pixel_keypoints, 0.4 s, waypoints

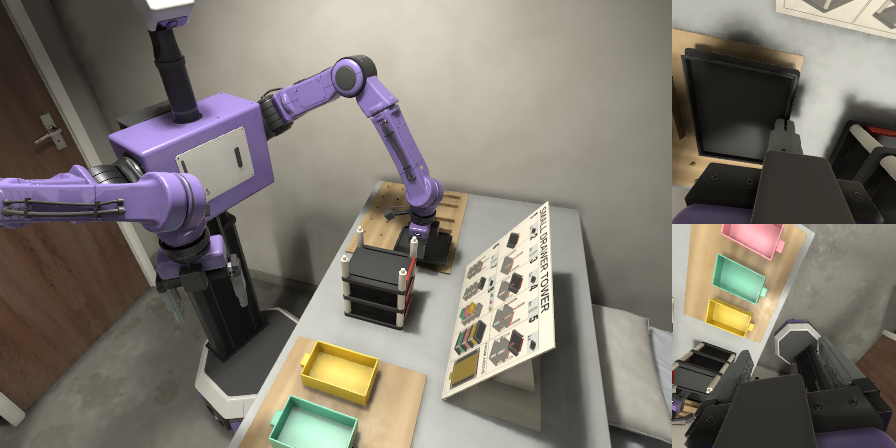R -210 133 654, 7 78 62, -97 20 -15, 94. L 238 83 1117, 7 78 62, -37 59 -71, 2. Base. Camera 821, -7 -78 -62

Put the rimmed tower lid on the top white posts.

R354538500 L576444364573506376574501371 B500500500
